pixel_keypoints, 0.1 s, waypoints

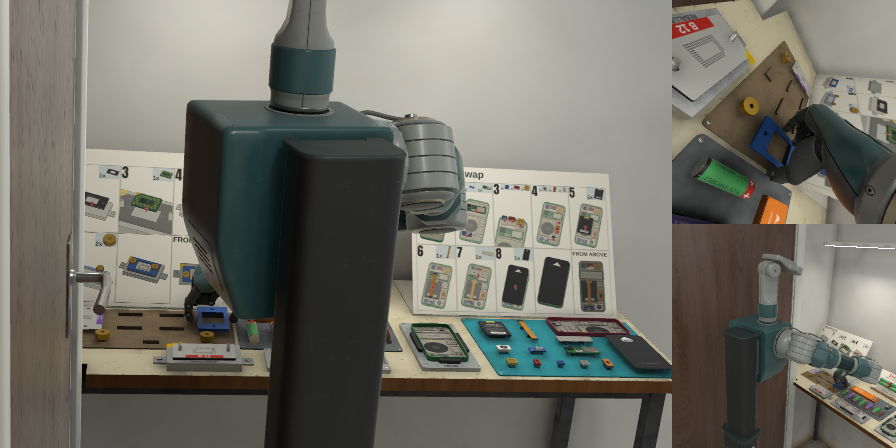R -225 168 1958, -14 79 59, -98 -4 -18, 42, tips 15 8 124, 15 85 126, 6 44 74, -10 40 66, -22 39 59. Base. Camera 768, 9 -95 -29

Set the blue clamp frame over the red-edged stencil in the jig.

R381561500391637499361636500t500505500i500496500m500500500r500500500l500500499 B501500500
